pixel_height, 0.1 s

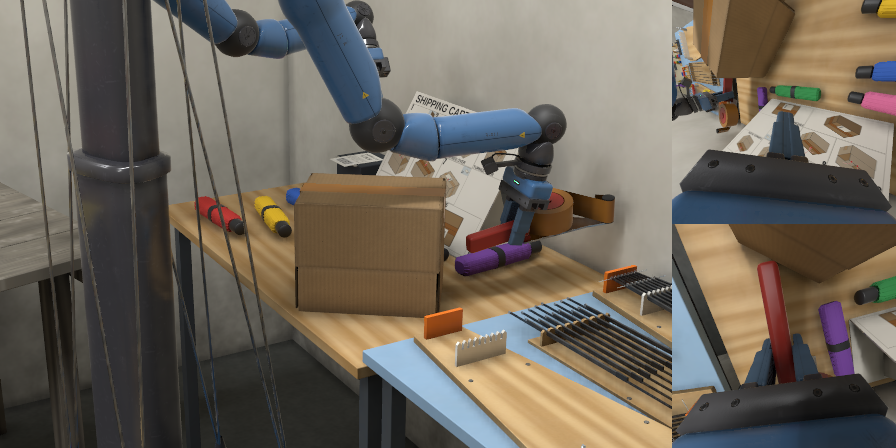R 333 702 1880, -22 97 3, -43 -12 90, 26. L 89 543 2248, 19 79 -59, -24 62 75, 0. Base. Camera 821, 0 34 94, 100 0 0

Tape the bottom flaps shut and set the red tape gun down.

R511257087485479504474 L376107278500500500501 B500500500
